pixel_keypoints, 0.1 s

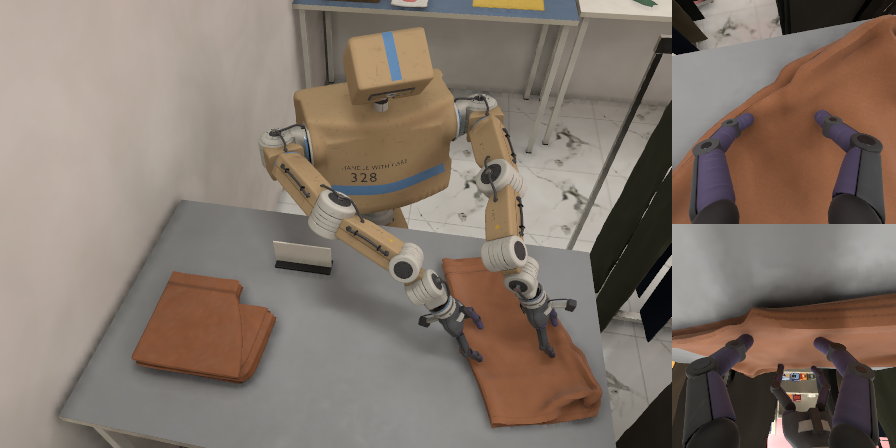R 347 284 1277, 64 60 47, 21 -73 65, 71, tips 0 -44 146, 0 44 147. L 527 274 1274, 51 69 51, -34 71 -62, 72, tips 0 44 146, 0 -44 147. Base. Camera 1177, -4 -67 -74

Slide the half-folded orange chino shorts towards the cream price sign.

R613637506639702504640649507t500500500i500500500 L698625507711696504715645508t500500500i500499500 B500500500
